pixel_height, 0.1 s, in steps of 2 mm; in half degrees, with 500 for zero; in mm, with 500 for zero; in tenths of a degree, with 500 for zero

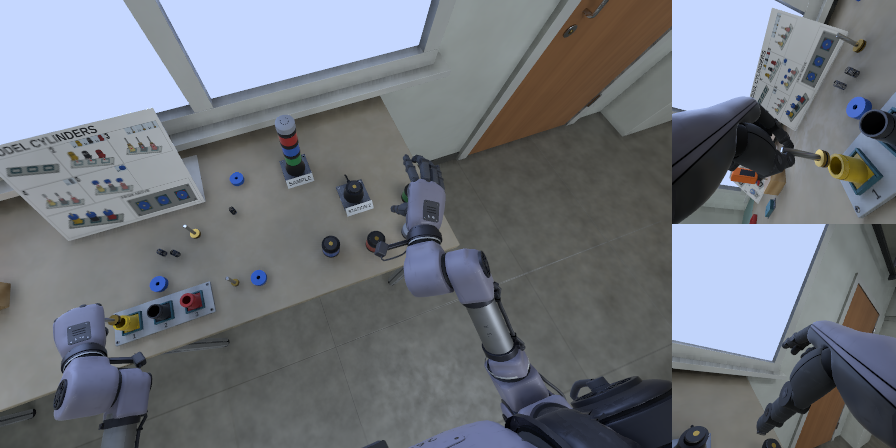R 150 561 313, -13 68 72, 24 -68 69, 96, tips 15 -12 123, 26 105 124, 5 106 125, -16 106 122, -40 102 103. L -557 691 32, -59 80 11, 22 29 -93, 0, tips 14 -36 124, 21 -55 126, 5 -45 63, -12 -43 56, -28 -40 51. Base. Camera 1685, 0 93 36, 100 0 0

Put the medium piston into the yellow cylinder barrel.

R402184562500500500500 L097320491500498501500t503489496i499511496m500500500r500501500l500500500 B500500500
